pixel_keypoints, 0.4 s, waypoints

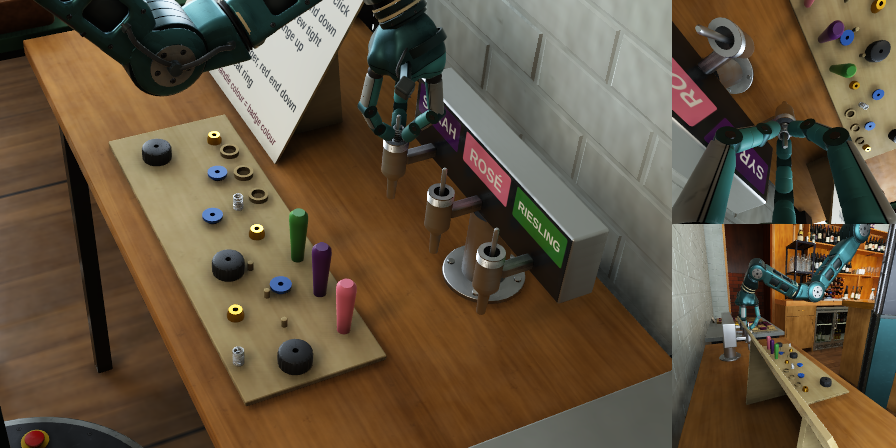R 79 -122 1391, -5 75 66, -82 -40 40, 11, tips 0 -14 152, 12 7 152, -12 7 152. Base. Camera 1010, 4 -75 -66

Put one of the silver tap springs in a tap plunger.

R569200486573334485547317488t500496500i504503500m496503500 B500500500
